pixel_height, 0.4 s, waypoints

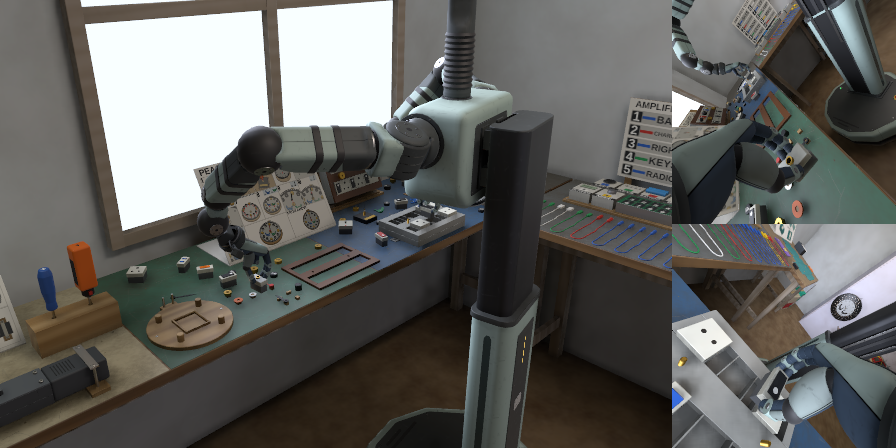R 276 707 1738, 0 100 0, 68 0 -74, 39, tips 12 13 104, 20 65 105, 5 65 105, -8 36 47. L -206 693 1272, 1 100 0, -73 1 -69, 16, tips 14 -25 104, 19 -54 105, 5 -53 104, -8 -36 47. Base. Camera 800, -1 40 92, 100 2 0

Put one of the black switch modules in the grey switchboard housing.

R426211077500500500485t502522495i499489498m500490497r500499501 L257276107500500500486t502469485i498516494m499514494r500500500 B500500501
